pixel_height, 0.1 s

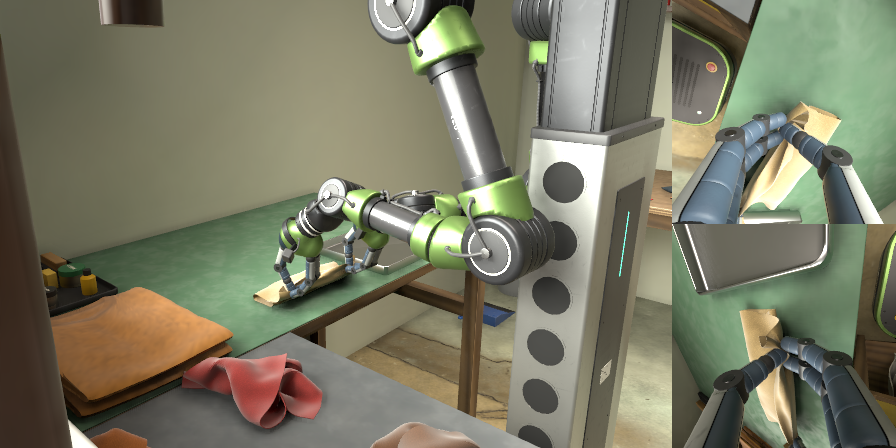R 31 486 1240, -38 85 38, 61 53 -59, 0, tips 0 -5 145, 12 5 147, -12 5 147. L -92 486 1109, -17 97 16, -91 -22 34, 0, tips 0 4 145, 12 -6 147, -12 -7 147. Base. Camera 534, 0 30 95, 100 1 0

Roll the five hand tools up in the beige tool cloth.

R352263049t500518490i500486493m500486493 L294286049t500482491i500514493m500515493 B500500500
